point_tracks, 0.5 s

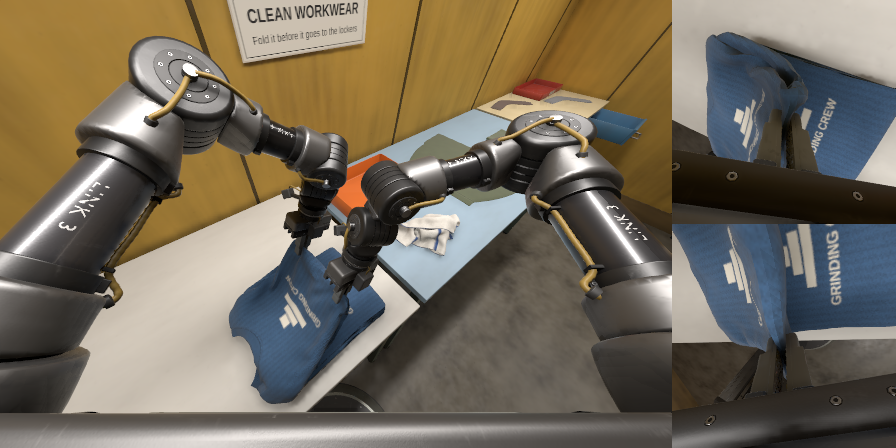R 8 169 525, -27 79 56, 74 -20 64, 7. L -96 69 615, -28 79 55, 74 -19 64, 7. Base. Head 0 48. Camera 1507, 0 -67 -74
0: (355.0, 259.4, 0.459)
1: (334.3, 297.2, 0.517)
2: (342.7, 292.7, 0.534)
10: (309.6, 212.8, 0.549)
11: (304.3, 246.9, 0.624)
12: (296.0, 249.5, 0.606)
base: (0.000, 0.000, 0.000)
head: (-0.001, 0.839)

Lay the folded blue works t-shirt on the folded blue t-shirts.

0: (365.2, 263.5, 0.508)
1: (348.5, 296.0, 0.574)
2: (355.5, 291.6, 0.589)
10: (321.8, 220.3, 0.598)
11: (318.3, 249.8, 0.678)
12: (311.6, 252.6, 0.664)
